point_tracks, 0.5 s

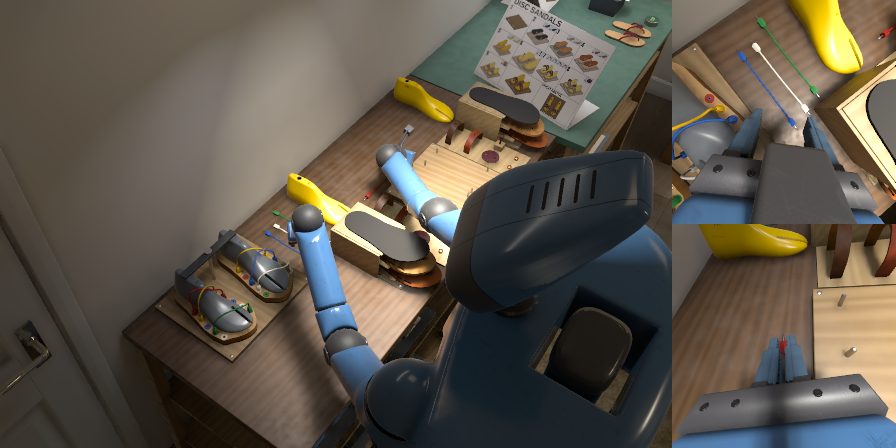R 224 -222 2138, 32 -12 94, 91 31 -27, 11. L -81 43 1785, -6 23 97, 99 -8 8, 60. Base. Camera 2285, 0 -67 -75
0: (395.9, 155.0, 2.026)
1: (400.2, 152.8, 2.143)
2: (409.1, 155.4, 2.134)
10: (305.5, 228.8, 1.669)
11: (319.5, 237.6, 1.789)
12: (289.8, 240.1, 1.782)
base: (0.000, 0.000, 0.000)

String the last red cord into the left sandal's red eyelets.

0: (393.4, 144.6, 1.976)
1: (399.8, 144.1, 2.092)
2: (405.3, 147.2, 2.087)
10: (305.5, 228.7, 1.669)
11: (319.5, 237.6, 1.789)
12: (289.8, 240.1, 1.782)
